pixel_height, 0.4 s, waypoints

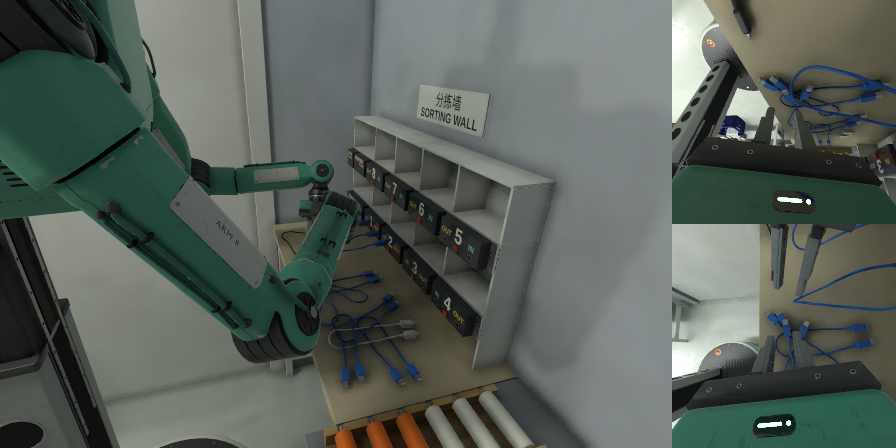R -37 483 862, -23 82 52, 92 0 40, 26. L -55 497 958, -6 85 -52, 99 0 -11, 28. Base. Camera 605, 0 42 91, 100 -1 0

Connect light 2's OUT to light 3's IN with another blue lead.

R320272064500500500500 L313243105488489500510 B500500500
